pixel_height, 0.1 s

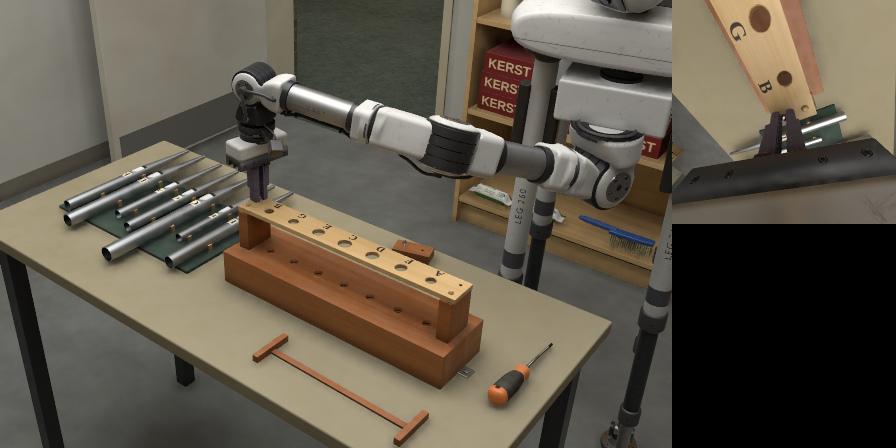R -137 761 1389, 0 100 0, -74 0 -67, 8. Base. Camera 933, 1 51 86, 100 -1 0

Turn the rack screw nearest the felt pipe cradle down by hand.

R257193172500555500492 B500500500
